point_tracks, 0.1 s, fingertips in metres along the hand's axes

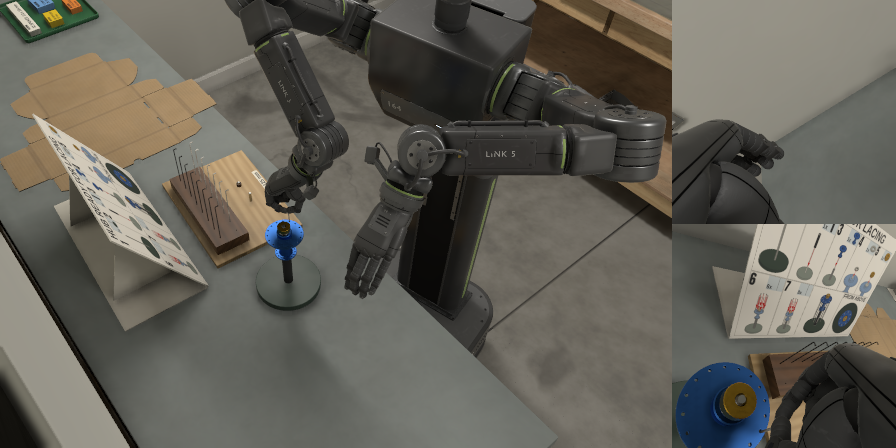R -94 -23 1278, 13 67 73, -95 -11 28, 0, tips 15 34 90, 16 43 92, 6 38 53, -9 36 47, -18 35 43. L 52 63 1011, 0 65 76, 59 -61 52, 81, tips 13 10 103, 18 -89 104, 3 -90 105, -11 -90 102, -24 -88 86. Base. Camera 1155, 0 -65 -76
0: (274.7, 166.4, 1.191)
1: (291.8, 211.8, 1.275)
2: (282.3, 210.7, 1.281)
3 thumb: (0.015, 0.034, 0.090)
4 index: (0.016, 0.043, 0.092)
5 middle: (0.006, 0.038, 0.053)
6 ring: (-0.009, 0.036, 0.047)
7 little: (-0.018, 0.035, 0.043)
10: (372.3, 212.6, 0.920)
11: (386.6, 243.3, 1.037)
12: (349.9, 285.0, 0.985)
13 thumb: (0.013, 0.010, 0.103)
14 index: (0.018, -0.089, 0.104)
15 middle: (0.003, -0.090, 0.105)
16 ring: (-0.011, -0.090, 0.102)
17 little: (-0.024, -0.088, 0.086)
base: (0.000, 0.000, 0.000)

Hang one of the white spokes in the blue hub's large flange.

0: (275.3, 175.0, 1.211)
1: (292.2, 219.7, 1.294)
2: (283.1, 218.2, 1.301)
3 thumb: (0.018, 0.052, 0.078)
4 index: (0.020, 0.026, 0.078)
5 middle: (0.006, 0.038, 0.052)
6 ring: (-0.009, 0.036, 0.048)
10: (372.2, 212.3, 0.920)
11: (386.5, 243.1, 1.038)
12: (349.8, 284.7, 0.985)
